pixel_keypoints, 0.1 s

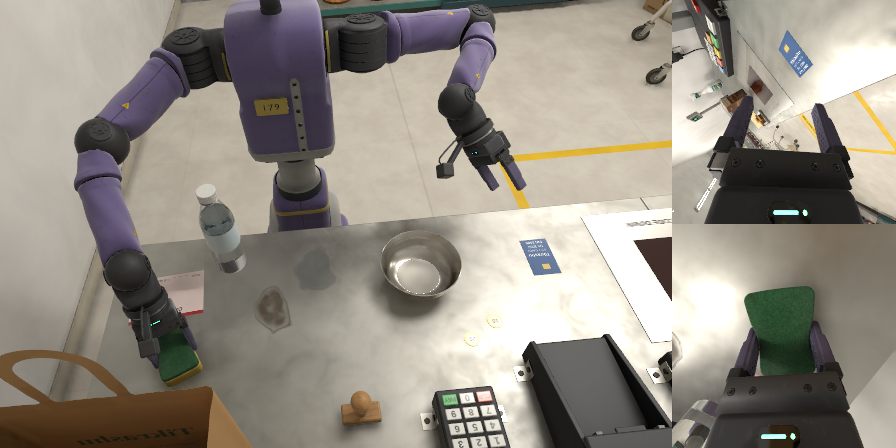R -281 221 802, 23 84 49, -87 40 -28, 54. L 315 -76 861, 57 79 22, -28 -7 96, 68. Camera 766, -5 -64 -76

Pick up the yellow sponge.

R309609500358674499320702501 L635358500
